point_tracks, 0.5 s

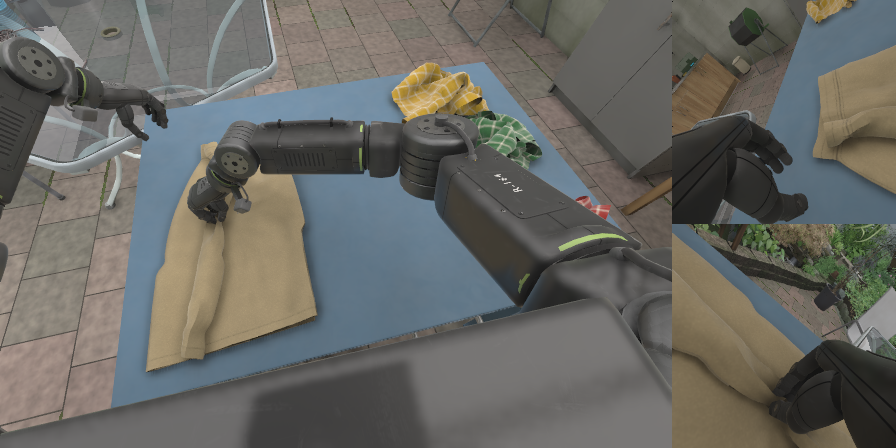R -244 -11 607, 0 49 87, -99 9 -5, 0, tips 12 34 103, 17 45 105, 4 45 104, -11 41 102, -24 44 92. L -375 -195 603, 0 49 87, -55 73 -41, 30, tips 12 -18 105, 17 -61 105, 3 -61 106, -10 -61 102, -23 -63 92. Base. Head -12 60. Camera 1330, 0 -50 -87
0: (192.4, 181.6, 0.503)
1: (221.7, 217.0, 0.608)
2: (211.8, 217.9, 0.607)
3: (0.012, 0.034, 0.103)
4: (0.017, 0.045, 0.105)
5: (0.004, 0.045, 0.104)
6: (-0.011, 0.041, 0.102)
7: (-0.024, 0.044, 0.092)
10: (113.3, 73.3, 0.499)
11: (141.8, 135.5, 0.593)
12: (161.7, 120.9, 0.614)
13: (0.012, -0.018, 0.105)
14: (0.017, -0.061, 0.105)
15: (0.003, -0.061, 0.106)
16: (-0.010, -0.061, 0.102)
17: (-0.023, -0.063, 0.092)
base: (0.000, 0.000, 0.000)
head: (-0.208, 1.049)

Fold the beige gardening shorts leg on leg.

0: (189.8, 182.1, 0.504)
1: (219.4, 217.4, 0.609)
2: (209.6, 218.2, 0.608)
3: (0.019, 0.071, 0.078)
4: (0.015, 0.022, 0.093)
5: (0.004, 0.034, 0.099)
6: (-0.011, 0.040, 0.102)
7: (-0.024, 0.043, 0.092)
10: (113.4, 73.2, 0.499)
11: (141.9, 135.5, 0.593)
12: (161.7, 120.9, 0.614)
13: (0.013, -0.018, 0.105)
15: (0.003, -0.061, 0.105)
17: (-0.024, -0.062, 0.092)
head: (-0.211, 1.047)
